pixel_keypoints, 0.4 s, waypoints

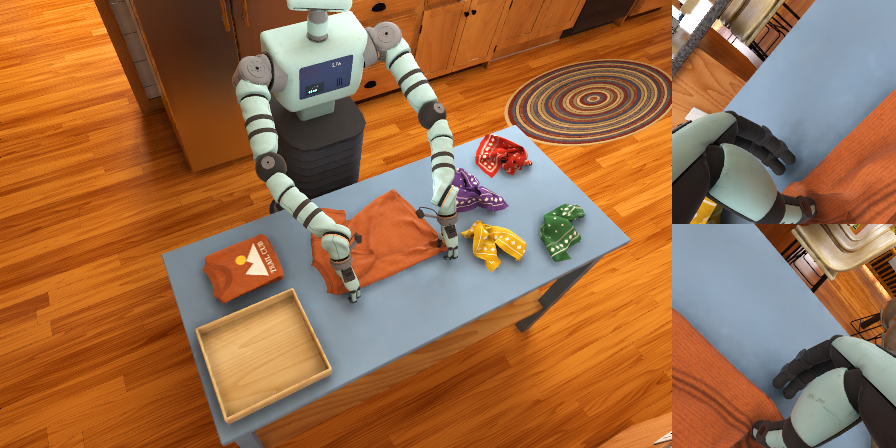R 42 204 1366, -6 51 86, 43 79 -44, 32, tips 13 17 104, 18 62 105, 4 62 105. L 349 87 1455, -6 51 86, -43 -79 44, 32, tips 13 -17 105, 18 -62 106, 3 -62 105. Base. Camera 2098, 3 -57 -82

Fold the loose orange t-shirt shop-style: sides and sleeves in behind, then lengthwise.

R515554473508572475517597468t500500500i500500500m500500500 L617491476602514477614536471t500500500i500500500m501499500 B500500500
